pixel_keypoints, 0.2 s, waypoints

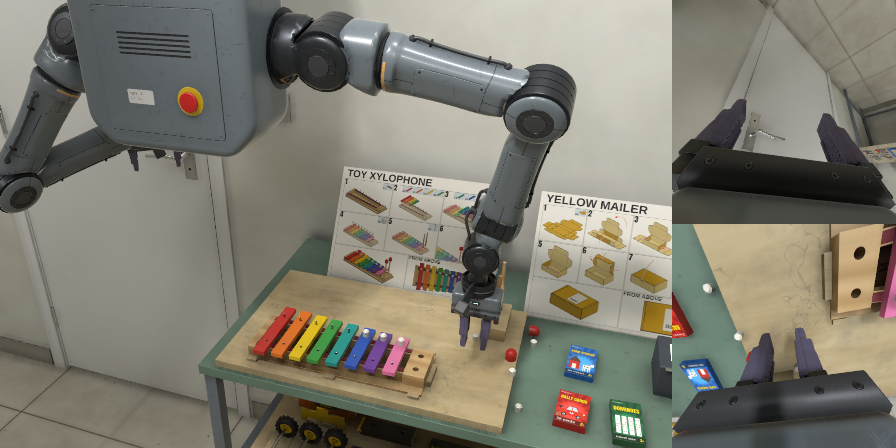R 285 240 1377, 2 89 46, -93 -14 33, 30. L -459 -159 1713, -9 57 82, -97 13 -20, 94. Base. Camera 944, -3 -89 -46

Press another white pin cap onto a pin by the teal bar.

R664610494672686494647679494 L315359500 B500500500
